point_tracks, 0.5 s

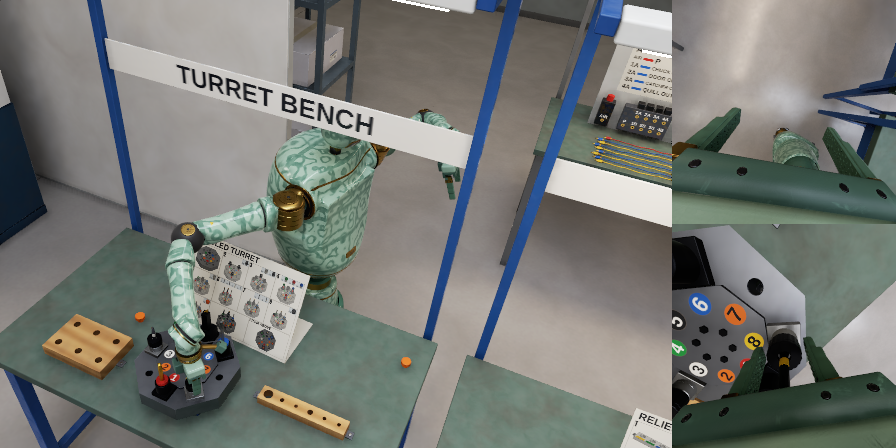R -396 440 1598, -7 78 63, 48 58 -66, 51. L 435 -135 2103, 25 81 53, -32 59 -75, 110. Base. Camera 1511, 7 -78 -63
0: (188.6, 354.0, 1.523)
1: (188.3, 371.7, 1.622)
2: (196.5, 391.2, 1.575)
10: (449.3, 157.5, 2.040)
11: (451.0, 195.9, 2.055)
12: (456.8, 176.7, 2.152)
base: (0.000, 0.000, 0.000)

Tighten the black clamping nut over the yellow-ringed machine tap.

0: (188.6, 354.1, 1.522)
1: (193.6, 377.8, 1.607)
2: (191.1, 384.9, 1.588)
